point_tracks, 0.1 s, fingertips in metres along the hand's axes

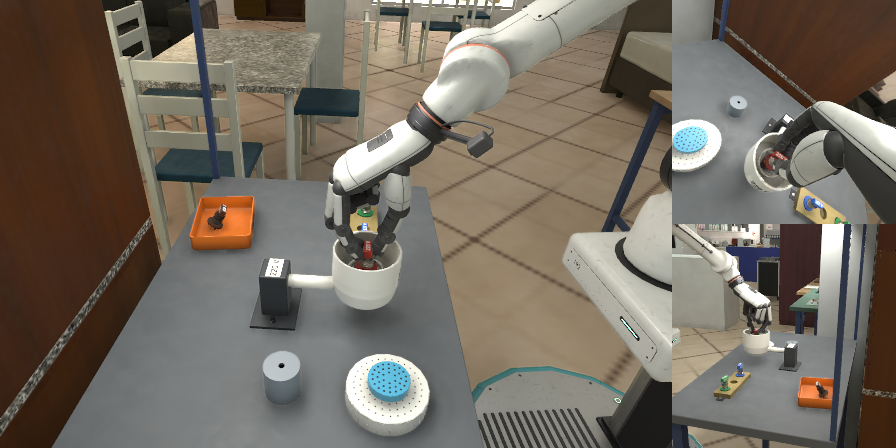R 49 32 716, 1 84 54, -100 1 0, 8, tips 22 51 176, 33 81 178, 9 79 178, -14 61 79, -31 59 72. Base. Camera 563, 3 -84 -55
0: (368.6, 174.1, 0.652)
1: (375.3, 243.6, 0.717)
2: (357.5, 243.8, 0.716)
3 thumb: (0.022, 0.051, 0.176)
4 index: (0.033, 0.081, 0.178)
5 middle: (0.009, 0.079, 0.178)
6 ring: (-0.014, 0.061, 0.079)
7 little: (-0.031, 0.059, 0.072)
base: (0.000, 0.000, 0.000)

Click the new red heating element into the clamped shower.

0: (368.7, 176.7, 0.653)
1: (372.9, 245.8, 0.718)
2: (360.0, 245.9, 0.718)
3 thumb: (0.023, 0.063, 0.173)
4 index: (0.032, 0.075, 0.176)
5 middle: (0.008, 0.074, 0.176)
6 ring: (-0.014, 0.062, 0.079)
7 little: (-0.030, 0.059, 0.073)
